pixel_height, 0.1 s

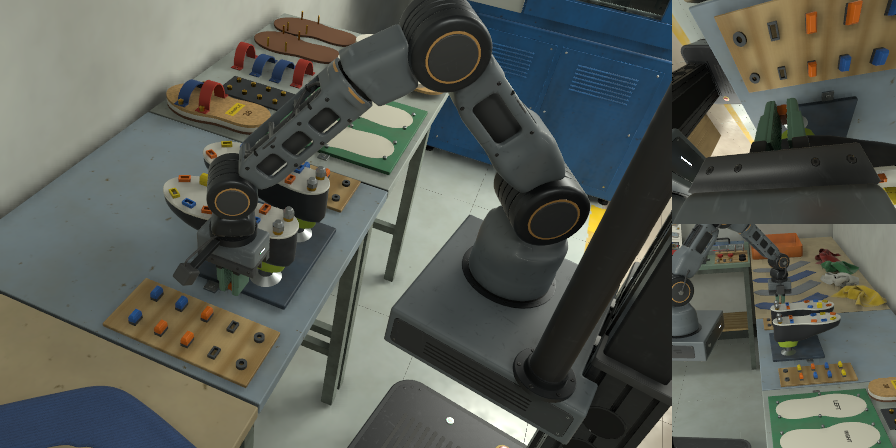R -88 715 677, 1 100 0, -92 1 39, 11. Base. Camera 830, 7 65 76, 99 -10 0

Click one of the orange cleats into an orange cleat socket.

R239244171500500500489 B500500500
